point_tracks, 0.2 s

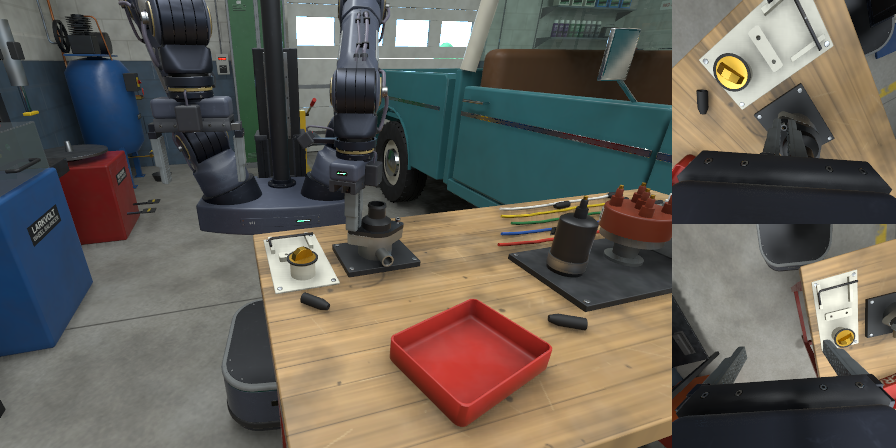R -219 -82 595, 0 91 41, 99 -5 10, 110. L 32 -3 653, 0 91 41, 39 -38 84, 9. Base. Camera 1187, 0 -91 -41
0: (191.2, 97.1, 0.546)
1: (162.2, 174.8, 0.589)
2: (243.1, 172.3, 0.602)
10: (353.8, 155.9, 0.603)
11: (355.3, 218.2, 0.665)
12: (349.7, 224.2, 0.641)
base: (0.000, 0.000, 0.000)

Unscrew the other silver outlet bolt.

0: (191.3, 97.1, 0.546)
1: (162.4, 174.8, 0.589)
2: (243.3, 172.2, 0.602)
10: (353.4, 155.8, 0.603)
11: (351.1, 218.8, 0.662)
12: (353.1, 223.3, 0.644)
